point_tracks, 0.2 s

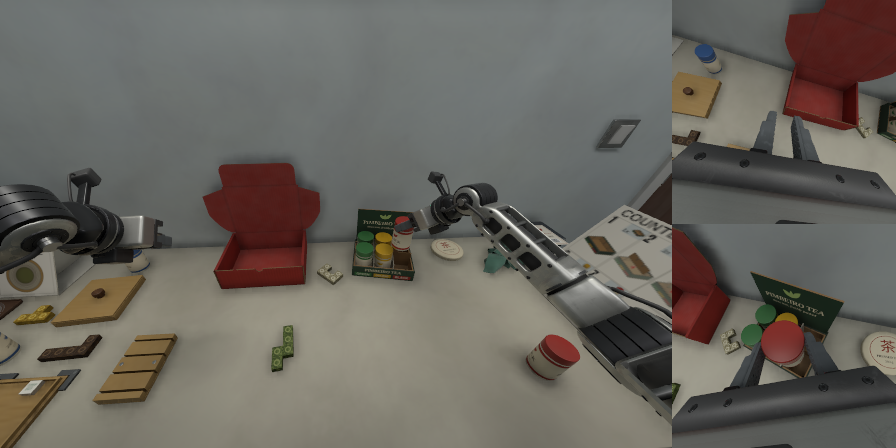R 204 2 640, -37 25 90, 85 -29 43, 55. L -360 36 450, -10 19 98, 99 -7 11, 22. Base. Camera 1359, 0 -83 -56
0: (439.1, 211.3, 0.533)
1: (396.6, 227.6, 0.624)
2: (415.4, 219.9, 0.657)
10: (100.8, 231.6, 0.333)
11: (167.3, 240.1, 0.452)
12: (144.8, 241.8, 0.448)
base: (0.000, 0.000, 0.000)

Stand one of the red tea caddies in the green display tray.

0: (439.4, 209.5, 0.540)
1: (398.0, 225.6, 0.632)
2: (415.3, 218.6, 0.662)
10: (100.7, 231.6, 0.333)
11: (167.2, 240.1, 0.452)
12: (144.7, 241.8, 0.448)
